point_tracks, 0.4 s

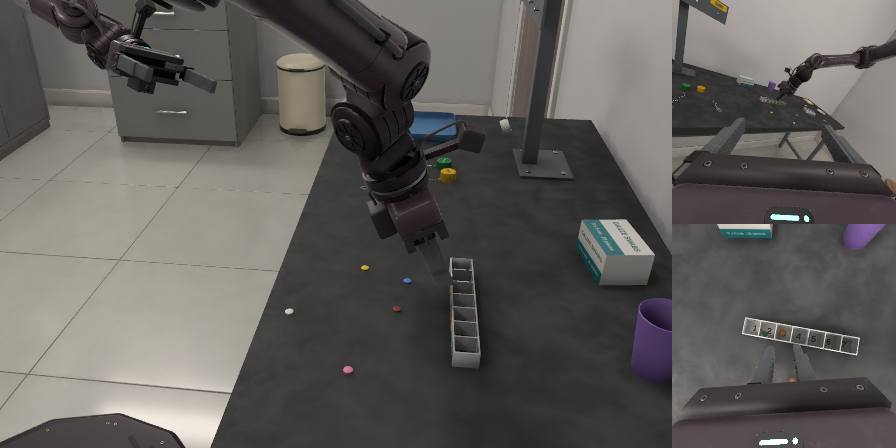R 119 53 759, 40 78 49, 13 48 -87, 26. L -245 -225 1008, 71 40 -58, -64 1 -77, 110. Camera 464, -1 -87 -49
0: (401.3, 185.9, 0.700)
1: (431.8, 258.2, 0.779)
2: (442.1, 279.2, 0.739)
10: (137.0, 59.1, 1.078)
11: (141.6, 71.6, 0.958)
12: (210.6, 84.9, 1.058)

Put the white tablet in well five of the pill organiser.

0: (308.5, 185.3, 0.687)
1: (347.3, 259.2, 0.766)
2: (353.6, 280.7, 0.726)
10: (136.4, 59.1, 1.078)
11: (141.0, 71.5, 0.958)
12: (210.1, 84.8, 1.058)
